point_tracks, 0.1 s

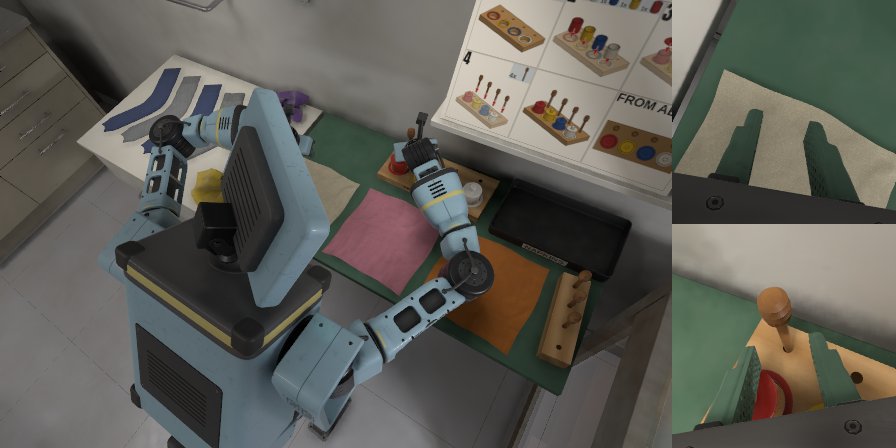R 220 -228 1170, 9 -31 95, 99 -10 -12, 40. L -93 -214 1212, 28 9 96, 93 24 -29, 34. Base. Camera 1813, -15 -50 -85
0: (415.2, 150.0, 1.056)
1: (400.6, 145.6, 1.173)
2: (421.5, 143.1, 1.166)
10: (288.3, 140.1, 1.097)
11: (312.2, 153.3, 1.204)
12: (295.8, 149.9, 1.220)
base: (0.000, 0.000, 0.000)

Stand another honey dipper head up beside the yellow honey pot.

0: (416.4, 150.6, 1.036)
1: (401.3, 146.3, 1.153)
2: (422.6, 143.7, 1.146)
10: (288.3, 140.1, 1.097)
11: (312.2, 153.4, 1.204)
12: (295.8, 149.9, 1.220)
